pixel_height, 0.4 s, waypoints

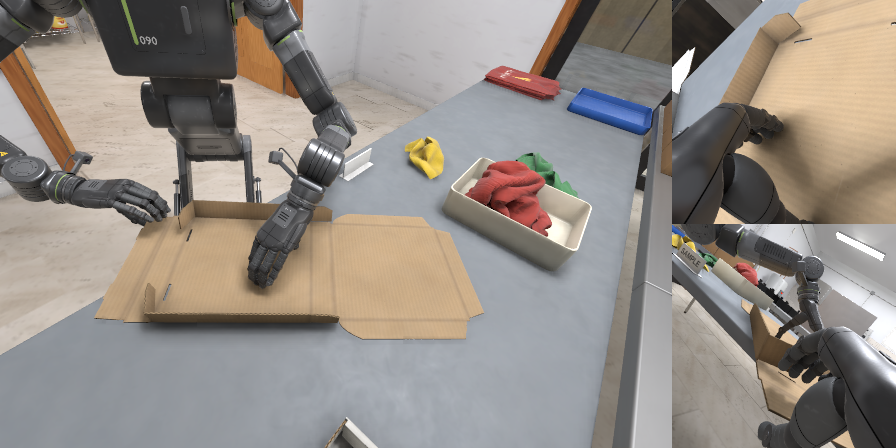R -357 511 510, 64 77 -3, 77 -64 -4, 57, tips 15 11 124, 21 83 125, 4 83 125, -12 84 121, -28 85 109. L -71 511 409, 0 100 -3, 62 3 78, 96, tips 15 9 122, 21 -106 124, 4 -106 125, -13 -107 122, -28 -103 103. Base. Camera 526, 7 69 72, 99 -11 0

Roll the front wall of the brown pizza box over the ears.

R157209039500502499499t500500500i500500500m500501500r500500500l500501500 L275262000504499500500t504499501i500499500m500499502r500500500l500498500 B500500500
